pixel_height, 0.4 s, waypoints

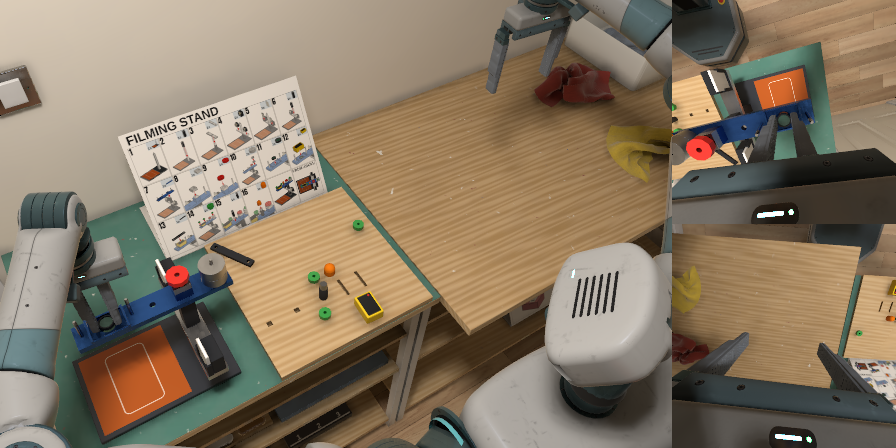R 400 775 1062, 0 100 0, -90 0 -44, 128. L -372 897 539, 0 100 -1, -90 0 -43, 26. Camera 1123, 1 76 64, 100 -2 0

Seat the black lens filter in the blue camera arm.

R518076348500500500500 L102315237500500500475
